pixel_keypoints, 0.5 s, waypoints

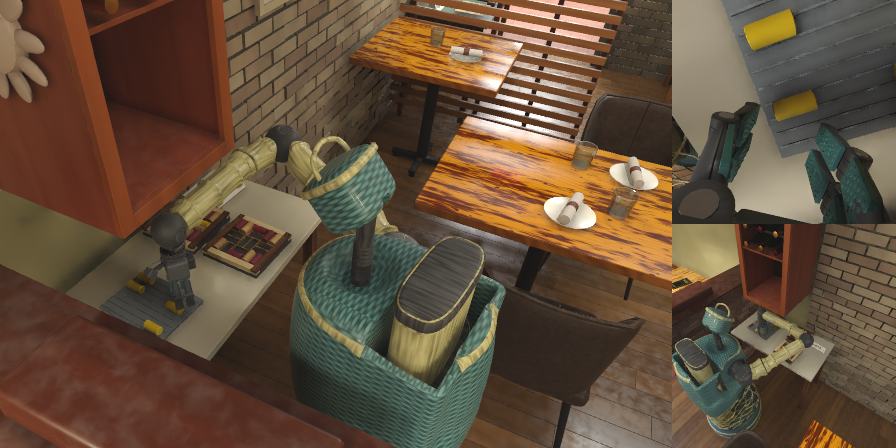R -426 192 1497, -4 77 64, -43 -59 68, 60. Base. Camera 1202, 5 -77 -64

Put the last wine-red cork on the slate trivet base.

R283619419304676432282656415 B500500500
